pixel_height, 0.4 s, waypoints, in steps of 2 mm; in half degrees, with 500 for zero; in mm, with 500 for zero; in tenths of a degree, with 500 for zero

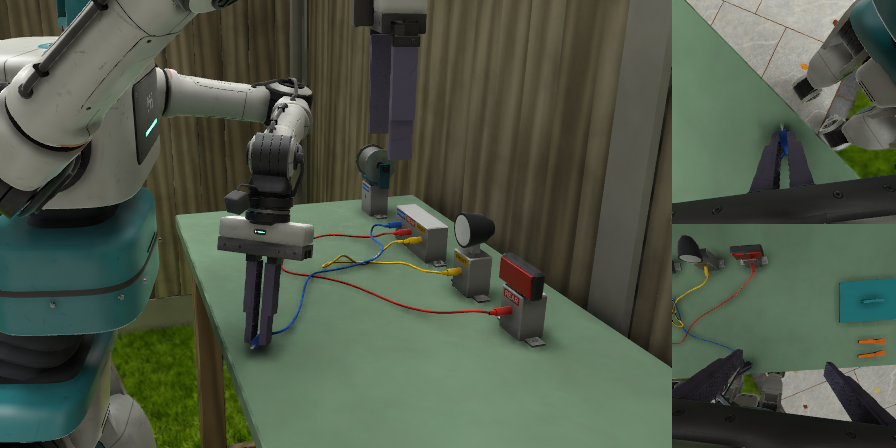R 63 169 815, 0 100 0, 11 0 -99, 128. L -106 487 925, -8 97 -24, -95 0 30, 11. Base. Camera 1350, 0 32 95, 100 -1 0

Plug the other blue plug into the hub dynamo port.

R387134590 L266291454501480500489 B500500500
